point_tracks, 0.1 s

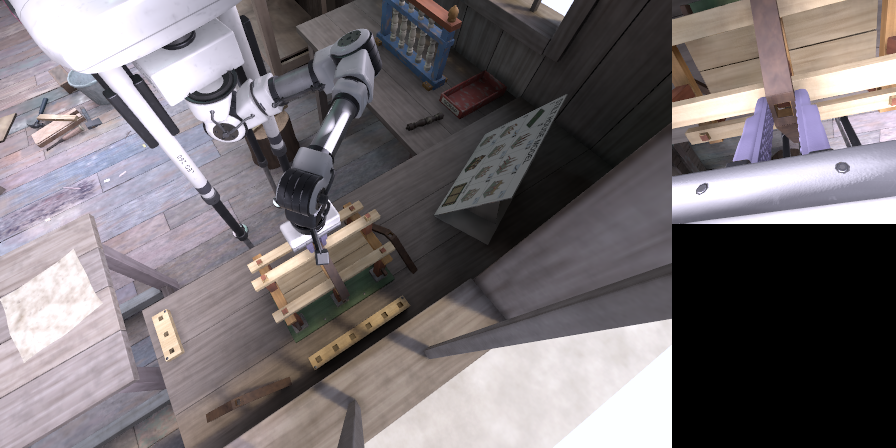R -44 45 698, 6 43 90, -85 50 -18, 21. Base. Camera 956, -6 -43 -90
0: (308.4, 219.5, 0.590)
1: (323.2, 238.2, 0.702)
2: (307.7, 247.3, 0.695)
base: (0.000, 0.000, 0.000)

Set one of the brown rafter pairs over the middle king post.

0: (308.8, 220.3, 0.595)
1: (319.5, 241.1, 0.705)
2: (311.9, 245.5, 0.701)
